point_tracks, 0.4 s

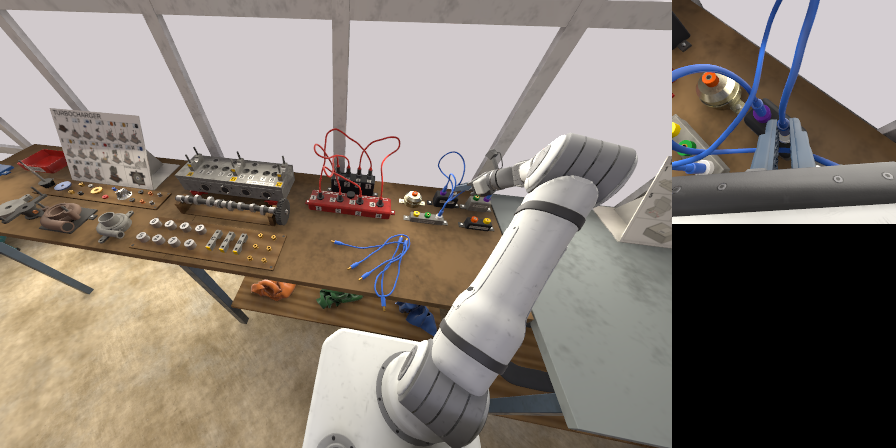R 474 -140 861, -40 4 92, 81 -45 37, 11. Base. Head 10 50. Camera 672, 0 -64 -77
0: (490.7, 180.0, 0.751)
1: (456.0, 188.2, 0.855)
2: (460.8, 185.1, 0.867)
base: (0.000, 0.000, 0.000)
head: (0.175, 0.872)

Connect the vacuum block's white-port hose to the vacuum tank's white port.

0: (489.2, 182.4, 0.757)
1: (455.6, 189.8, 0.863)
2: (458.8, 187.8, 0.871)
head: (0.173, 0.872)
